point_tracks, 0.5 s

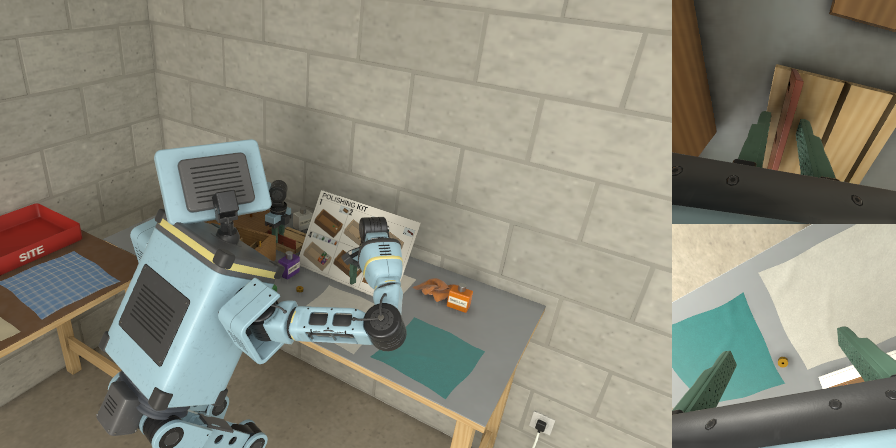R 96 197 1627, -5 88 48, -71 -37 60, 110. L -233 56 2159, -5 87 49, 54 -38 75, 29. Base. Camera 1137, 6 -88 -48
0: (369.7, 254.2, 1.570)
1: (382.7, 297.3, 1.588)
2: (351.0, 278.4, 1.667)
10: (277.2, 210.5, 2.101)
11: (281.1, 234.3, 2.177)
12: (273.5, 239.2, 2.141)
base: (0.000, 0.000, 0.000)

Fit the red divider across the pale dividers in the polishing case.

10: (277.2, 210.4, 2.100)
11: (278.9, 235.7, 2.166)
12: (275.8, 237.7, 2.151)
